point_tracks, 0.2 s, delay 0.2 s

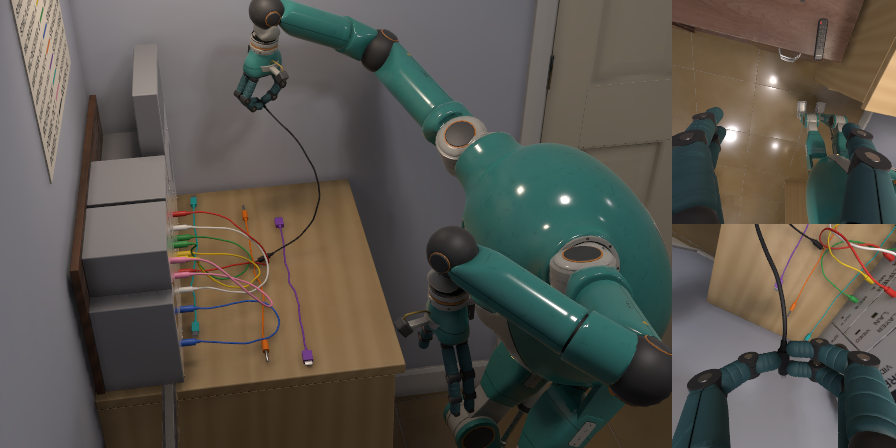R -167 -260 2087, -11 74 67, -76 37 -54, 4, tips 0 -11 128, 12 10 129, -12 9 130. L 165 229 1471, 1 81 58, -32 -55 77, 126, tips 0 75 145, 12 -74 147, -12 -74 147. Base. Camera 1305, -1 -81 -58
0: (262.2, 58.1, 2.007)
1: (263.4, 103.0, 2.093)
2: (254.7, 106.4, 2.080)
3: (0.000, -0.011, 0.128)
4: (0.012, 0.010, 0.129)
5: (-0.012, 0.009, 0.130)
10: (446.1, 311.9, 1.401)
11: (423.3, 340.3, 1.528)
12: (461.4, 403.5, 1.415)
13: (0.000, 0.075, 0.145)
14: (0.012, -0.074, 0.147)
15: (-0.012, -0.074, 0.147)
base: (0.000, 0.000, 0.000)

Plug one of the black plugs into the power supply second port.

0: (245.8, 85.7, 1.952)
1: (244.1, 131.5, 2.036)
2: (238.5, 135.4, 2.022)
3: (0.000, 0.003, 0.117)
4: (0.012, -0.002, 0.122)
5: (-0.012, -0.003, 0.124)
10: (446.7, 312.0, 1.401)
11: (423.8, 340.3, 1.527)
12: (461.9, 403.6, 1.415)
